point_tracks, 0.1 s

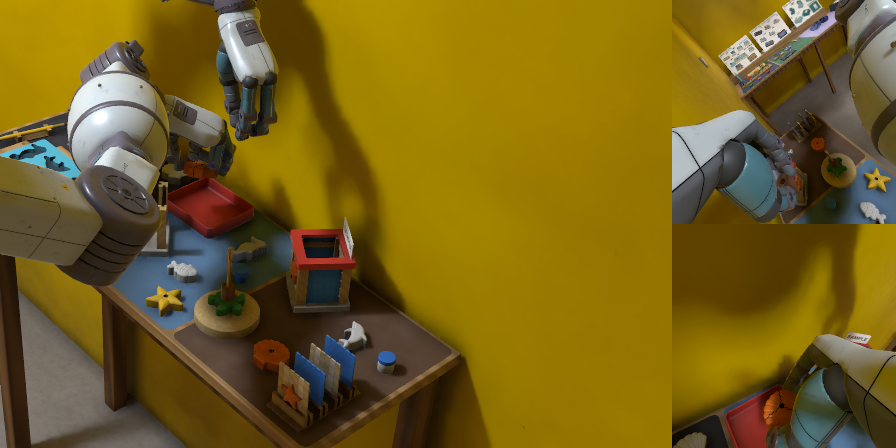R -232 -102 1930, -3 59 81, 99 13 -6, 34, tips 21 20 153, 22 94 155, 9 55 78. L -142 -155 1720, -10 81 58, -57 -52 63, 11, tips 22 -40 153, 34 -72 154, 9 -71 154. Base. Camera 1166, 10 -81 -58
0: (195.0, 117.3, 1.833)
1: (184.8, 161.6, 1.931)
2: (215.7, 165.6, 1.928)
3: (0.021, 0.020, 0.153)
4: (0.022, 0.094, 0.155)
5: (0.009, 0.055, 0.078)
10: (246.4, 52.1, 1.651)
11: (237.4, 117.6, 1.730)
12: (247.8, 126.9, 1.710)
13: (0.022, -0.040, 0.153)
14: (0.034, -0.072, 0.154)
15: (0.009, -0.071, 0.154)
base: (0.000, 0.000, 0.000)

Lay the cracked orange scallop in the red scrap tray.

0: (208.0, 127.9, 1.862)
1: (198.6, 172.9, 1.957)
2: (220.7, 175.5, 1.957)
3: (0.022, 0.031, 0.152)
4: (0.023, 0.084, 0.154)
10: (246.2, 52.7, 1.651)
11: (238.9, 119.8, 1.726)
12: (245.7, 125.9, 1.714)
13: (0.022, -0.049, 0.151)
14: (0.033, -0.066, 0.153)
15: (0.009, -0.067, 0.153)
